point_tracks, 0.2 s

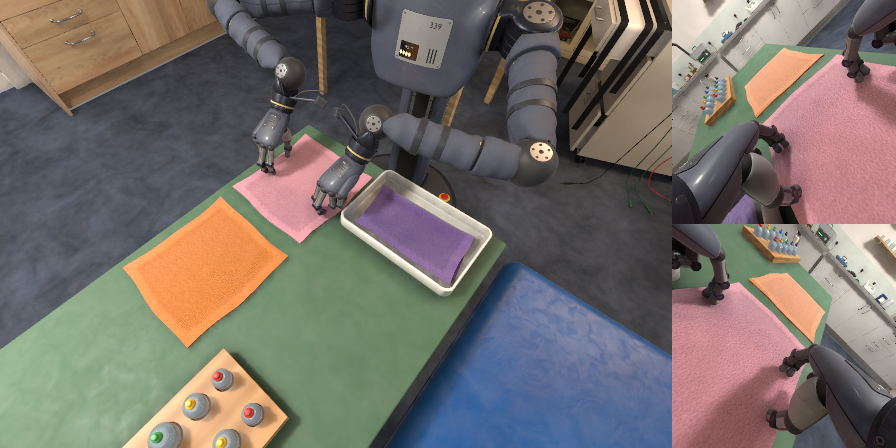R -153 -168 909, -1 57 82, -54 69 -48, 57, tips 14 11 124, 24 82 125, 6 83 125, -10 40 66, -21 39 60. L -8 -57 834, -1 56 83, 77 -52 37, 56, tips 14 -11 124, 24 -83 126, 6 -82 125, -10 -40 66, -22 -39 60. Base. Camera 679, 0 -56 -83
0: (271.5, 124.7, 0.810)
1: (286.7, 152.2, 0.927)
2: (269.1, 169.4, 0.890)
3: (0.014, 0.011, 0.124)
4: (0.024, 0.082, 0.125)
5: (0.006, 0.083, 0.125)
6: (-0.010, 0.040, 0.066)
7: (-0.021, 0.039, 0.060)
10: (332.1, 165.7, 0.735)
11: (343.6, 192.4, 0.848)
12: (319.5, 207.7, 0.820)
13: (0.014, -0.011, 0.124)
14: (0.024, -0.083, 0.126)
15: (0.006, -0.082, 0.125)
16: (-0.010, -0.040, 0.066)
17: (-0.022, -0.039, 0.060)
base: (0.000, 0.000, 0.000)

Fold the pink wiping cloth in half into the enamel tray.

0: (271.6, 125.5, 0.812)
1: (285.6, 154.0, 0.927)
2: (270.6, 168.6, 0.896)
3: (0.015, 0.021, 0.123)
4: (0.023, 0.078, 0.125)
5: (0.006, 0.078, 0.124)
6: (-0.010, 0.040, 0.064)
7: (-0.021, 0.039, 0.058)
10: (332.0, 166.5, 0.736)
11: (342.0, 194.0, 0.848)
12: (321.1, 207.3, 0.823)
13: (0.016, -0.020, 0.124)
14: (0.024, -0.079, 0.125)
15: (0.006, -0.078, 0.125)
16: (-0.010, -0.040, 0.064)
17: (-0.021, -0.039, 0.058)
